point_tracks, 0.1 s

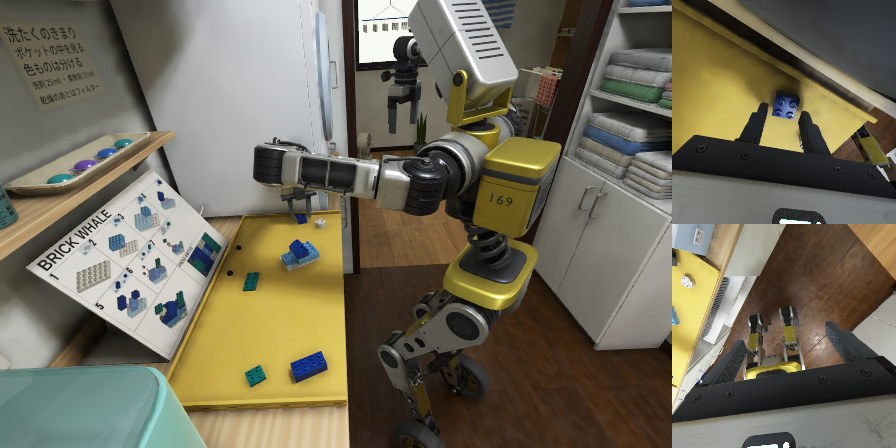R 210 -310 990, 6 84 53, 67 -43 61, 110. L -116 -30 1052, 6 84 53, 96 -20 20, 44. Base. Camera 571, -6 -84 -53
0: (404.4, 82.1, 0.926)
1: (390.6, 128.9, 0.951)
2: (413.0, 118.8, 1.030)
10: (295.5, 180.7, 0.988)
11: (309.4, 212.0, 1.058)
12: (290.6, 215.7, 1.045)
base: (0.000, 0.000, 0.000)

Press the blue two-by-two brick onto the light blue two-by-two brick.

0: (404.4, 82.1, 0.926)
1: (390.7, 128.9, 0.951)
2: (413.0, 118.8, 1.030)
10: (296.0, 184.2, 0.994)
11: (304.0, 216.2, 1.060)
12: (297.0, 217.6, 1.056)
